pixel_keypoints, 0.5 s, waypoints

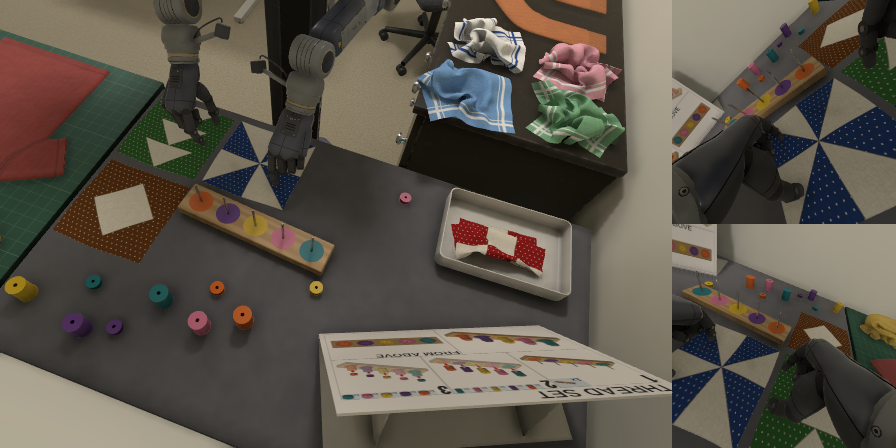R -274 -202 874, 24 57 78, -33 81 -49, 30, tips 15 16 124, 15 78 126, 6 44 74, -10 40 66, -22 39 60. L -114 -127 890, -8 48 87, 34 -81 47, 50, tips 15 -3 124, 15 -91 126, 6 -44 74, -10 -40 66, -21 -39 59. Base. Camera 740, 9 -49 -87

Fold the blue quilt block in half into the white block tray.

R342288500t500500500i500499500m500500500r500501499l501501499 L445360508452400505442431508t500500500i500500500m500500499r500500500l500500500 B500500500
